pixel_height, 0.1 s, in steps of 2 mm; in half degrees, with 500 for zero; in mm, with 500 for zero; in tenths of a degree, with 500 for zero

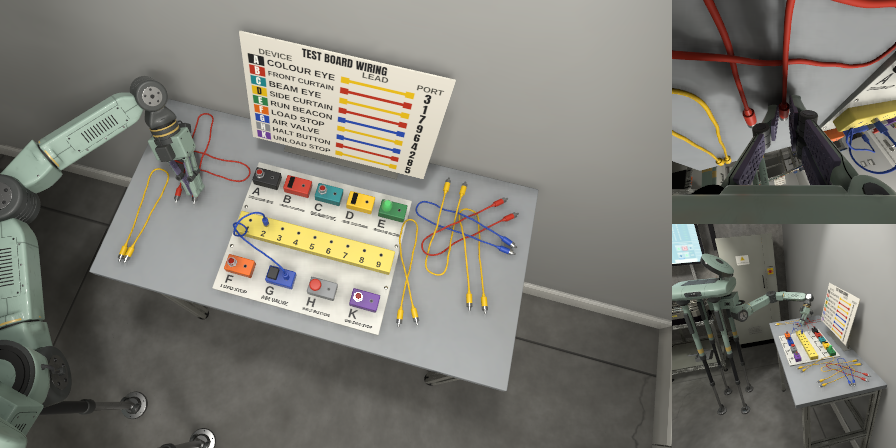R -362 1135 509, 23 79 -56, 95 -31 -4, 13. Base. Camera 2020, -1 94 34, 100 1 0

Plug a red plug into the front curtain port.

R186181457506501495495 B500500500
